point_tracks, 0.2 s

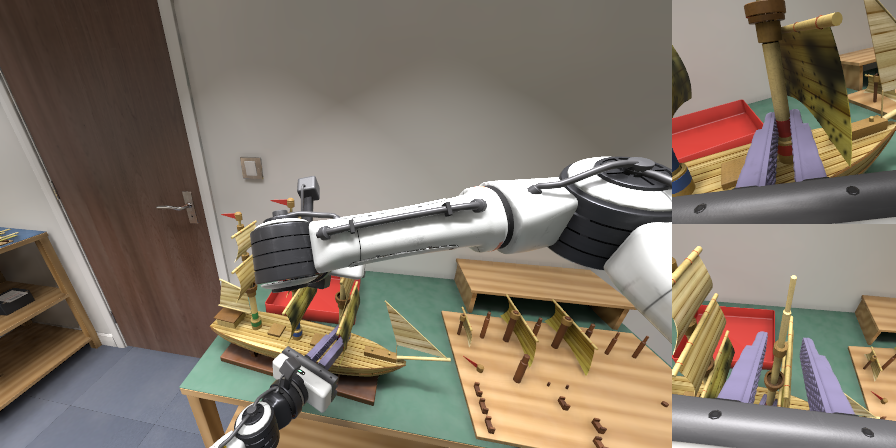R 11 62 500, 24 13 96, 96 11 -25, 39. L 14 267 616, 54 -26 80, 84 22 -50, 15. Base. Camera 624, 0 -92 -40
0: (323.6, 254.1, 0.384)
1: (326.4, 252.6, 0.507)
2: (355.3, 256.9, 0.492)
10: (309.9, 368.5, 0.520)
11: (346.9, 336.3, 0.607)
12: (334.8, 330.1, 0.624)
base: (0.000, 0.000, 0.000)

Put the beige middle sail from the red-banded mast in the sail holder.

0: (324.6, 255.0, 0.387)
1: (327.0, 253.3, 0.510)
2: (355.7, 257.5, 0.496)
10: (310.0, 368.5, 0.520)
11: (344.4, 335.0, 0.611)
12: (337.4, 331.3, 0.621)
